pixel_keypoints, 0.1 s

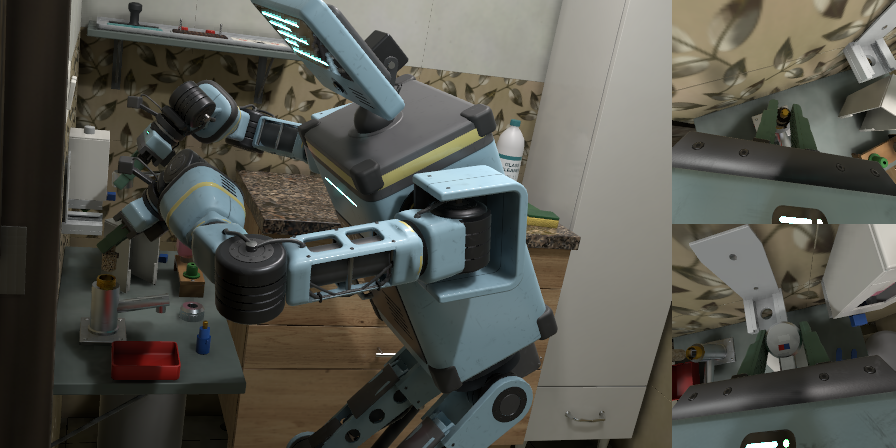R -432 -91 1621, -70 71 6, -26 -33 91, 41. L -394 33 1405, -76 54 37, 27 -25 93, 17. Base. Camera 1441, 14 -94 -30

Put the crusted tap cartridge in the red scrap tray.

R326368500286437503285426497 L329481491284536484278540495
